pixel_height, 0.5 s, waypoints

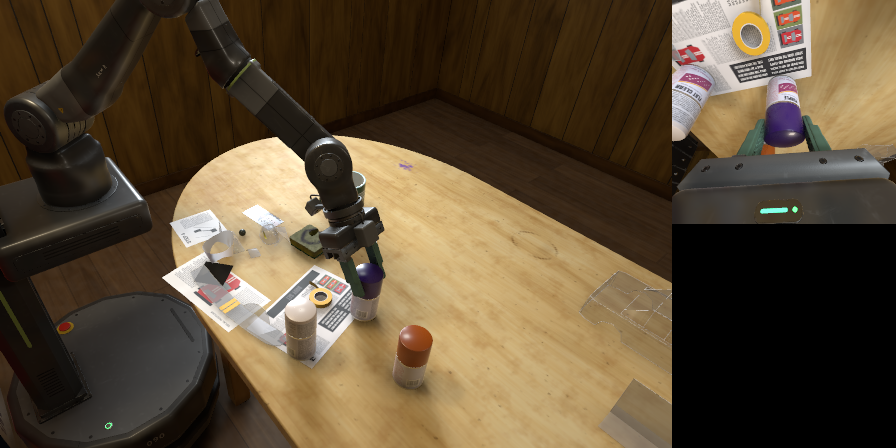R 77 590 599, 35 89 -31, 66 0 75, 51. Camera 680, 2 61 79, 100 -3 0

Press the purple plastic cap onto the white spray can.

R367283083500500500491
